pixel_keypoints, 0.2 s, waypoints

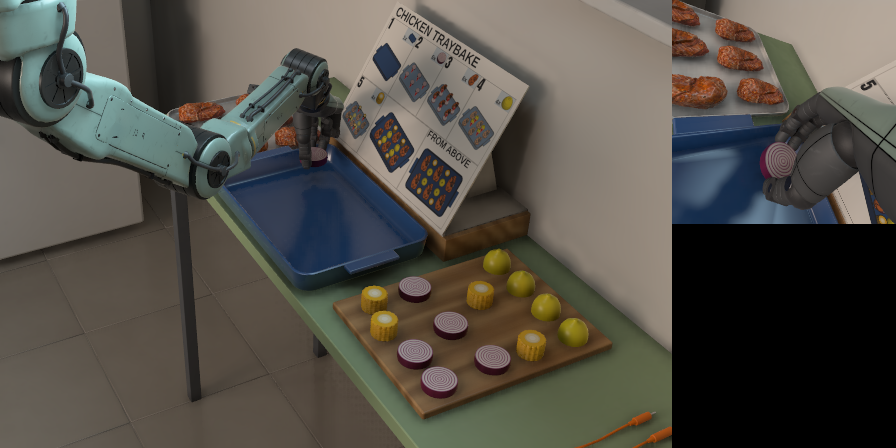R -47 -143 1951, -3 83 56, 27 -53 80, 49, tips 20 22 149, 31 89 150, 8 91 150, -14 52 67. Base. Camera 1900, 2 -83 -56

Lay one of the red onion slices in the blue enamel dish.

R475327506470417510478397503t501512498i500495499m500493499r500500500
